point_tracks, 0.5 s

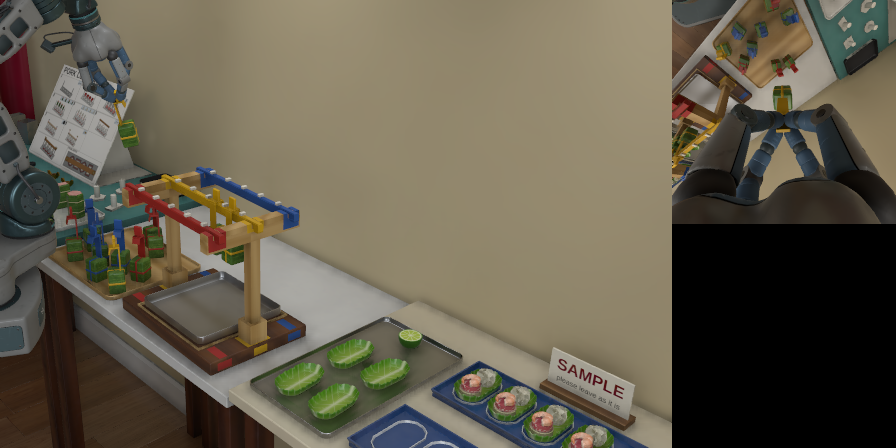R -479 -285 1788, 19 78 60, 61 -57 54, 8, tips 0 -13 156, 14 0 156, 0 14 156, -15 0 156. Base. Camera 879, 3 -92 -39
0: (93.8, 41.1, 1.716)
1: (109.2, 94.6, 1.781)
2: (119.1, 88.3, 1.796)
3: (0.000, -0.013, 0.156)
4: (0.014, 0.000, 0.156)
5: (0.000, 0.014, 0.156)
6: (-0.015, 0.000, 0.156)
base: (0.000, 0.000, 0.000)

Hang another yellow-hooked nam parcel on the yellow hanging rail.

0: (99.3, 51.9, 1.605)
1: (121.0, 109.5, 1.656)
2: (126.2, 105.0, 1.672)
3: (0.000, -0.008, 0.154)
4: (0.004, 0.000, 0.151)
5: (0.000, 0.004, 0.151)
6: (-0.005, 0.000, 0.151)
